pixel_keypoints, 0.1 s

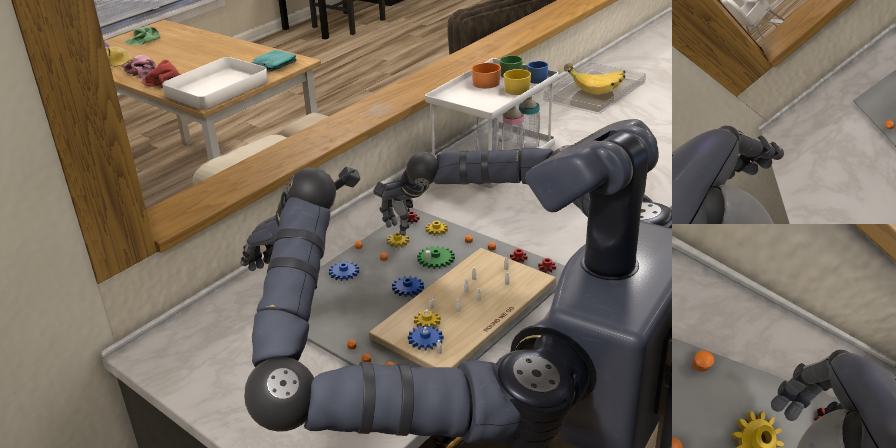R 146 4 1994, 9 85 52, -47 -43 77, 34, tips 15 22 124, 23 71 125, 6 72 126, -10 40 66, -22 40 59. L -83 79 1406, 9 85 52, 72 31 -63, 96, tips 15 12 123, 21 -106 124, 4 -106 125, -13 -107 122, -28 -104 102. Base. Camera 1109, -10 -85 -52

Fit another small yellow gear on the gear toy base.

R557441503564512504555500501t500504501i500496500m500494500r500500500l500500500 L441478500 B500500500
